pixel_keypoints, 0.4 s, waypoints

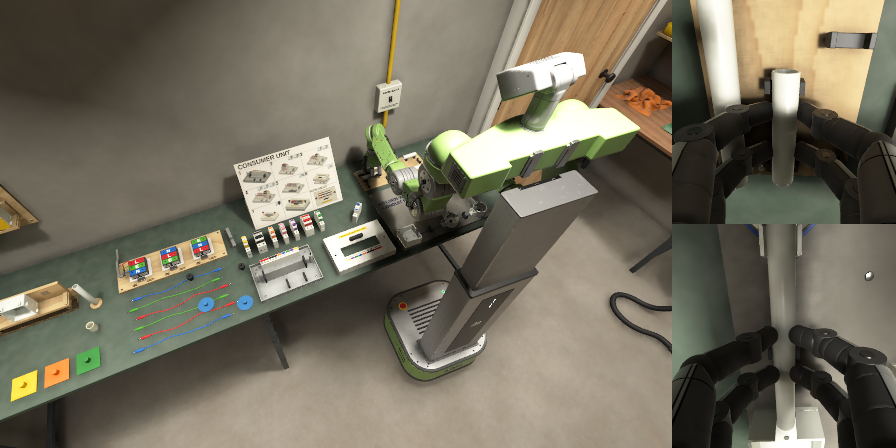R 593 -163 1691, 1 60 80, -91 33 -24, 8, tips 18 -12 147, 18 12 146, -18 12 147, -18 -12 146. L 170 -237 1775, 0 59 80, 40 73 -54, 14, tips 19 15 146, 18 -15 146, -18 -15 145, -18 15 146. Base. Camera 2161, -1 -60 -80

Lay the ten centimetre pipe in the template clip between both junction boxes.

R634416497631443498623446495t500491500i500508500m500508500r500492500 L537393490535424493534420488t500490496i500515493m500513494r500486494 B500500500
